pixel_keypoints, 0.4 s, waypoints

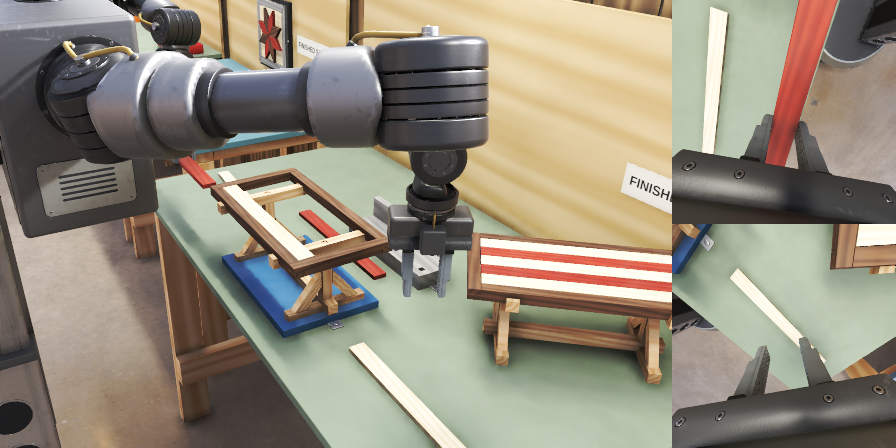R 126 90 941, -1 89 46, 100 1 0, 38. L -347 -155 1501, -1 89 46, -86 23 -45, 29. Base. Camera 714, 1 -89 -46

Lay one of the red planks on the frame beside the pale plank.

R593480500 L362302465362382471370380463 B500500500
